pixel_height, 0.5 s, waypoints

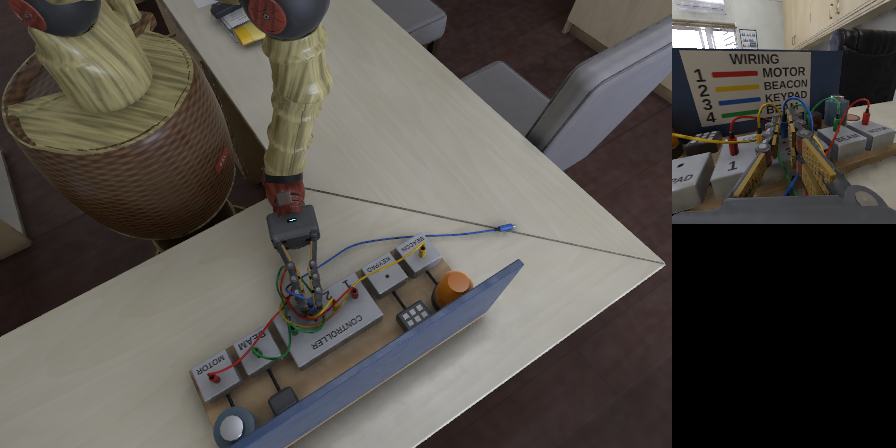R -80 715 257, 24 0 -97, -97 0 -24, 11. Base. Camera 814, -4 87 49, 100 5 0

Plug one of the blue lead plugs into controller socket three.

R310305099500501500489 B500500500
